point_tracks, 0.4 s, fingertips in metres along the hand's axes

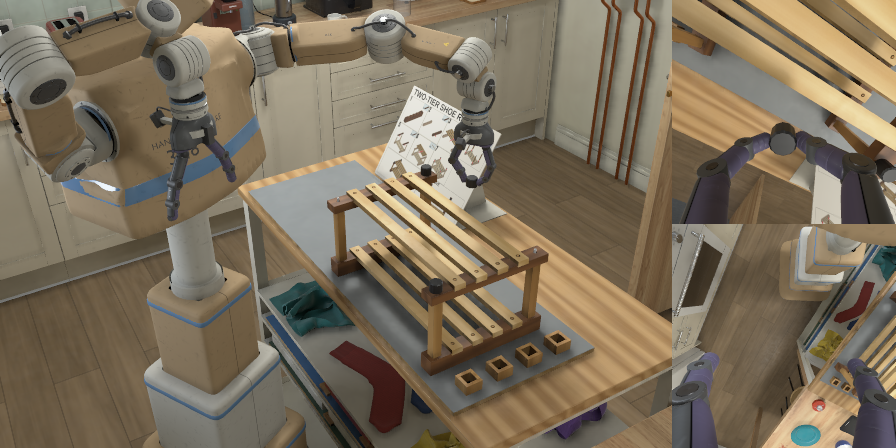R -228 -54 1307, 5 85 53, 56 -46 69, 126, tips 0 -74 146, 0 74 147. L 320 -107 1797, 5 85 53, -87 -22 44, 20, tips 0 18 145, 0 -19 146. Base. Camera 1161, -5 -85 -53
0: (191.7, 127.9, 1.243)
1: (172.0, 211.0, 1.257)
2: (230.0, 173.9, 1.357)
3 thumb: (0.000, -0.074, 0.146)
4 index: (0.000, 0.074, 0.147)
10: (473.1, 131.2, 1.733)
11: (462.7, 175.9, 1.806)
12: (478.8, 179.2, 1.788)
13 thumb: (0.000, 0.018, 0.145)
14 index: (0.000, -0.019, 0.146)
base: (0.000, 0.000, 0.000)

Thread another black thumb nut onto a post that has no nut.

0: (191.5, 127.7, 1.244)
1: (171.8, 210.8, 1.257)
2: (229.8, 173.8, 1.357)
10: (473.0, 131.2, 1.733)
11: (465.6, 176.5, 1.802)
12: (475.7, 178.6, 1.792)
13 thumb: (0.000, -0.013, 0.129)
14 index: (0.000, 0.026, 0.116)
base: (0.073, -0.037, -0.014)
